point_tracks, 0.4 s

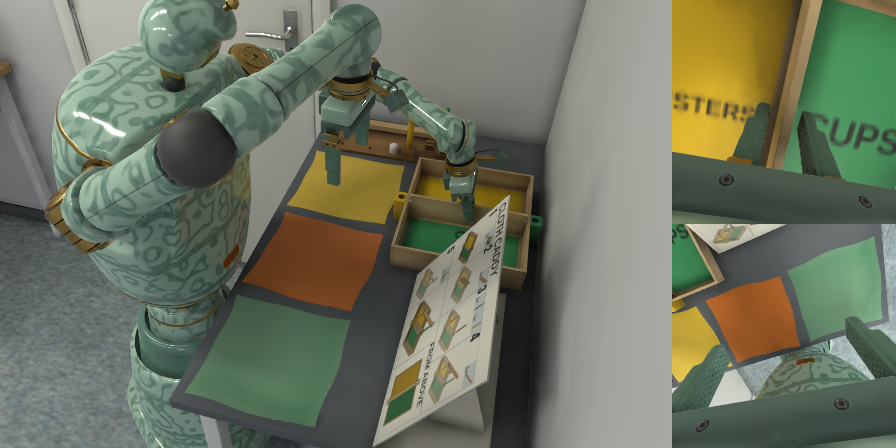R 20 -110 989, 0 75 66, -39 61 -69, 110. L 316 -28 1423, 27 77 57, -28 63 -72, 28. Base. Camera 971, 0 -75 -66
0: (348.3, 90.4, 0.909)
1: (361.8, 135.6, 1.033)
2: (331.5, 178.1, 0.944)
10: (461.5, 169.0, 1.354)
11: (468.0, 217.5, 1.405)
12: (470.5, 204.9, 1.440)
base: (0.000, 0.000, 0.000)

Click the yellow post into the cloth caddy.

0: (348.2, 90.3, 0.909)
1: (361.8, 135.6, 1.033)
2: (331.4, 178.1, 0.944)
10: (459.9, 143.7, 1.328)
11: (466.6, 194.0, 1.379)
12: (469.1, 181.7, 1.414)
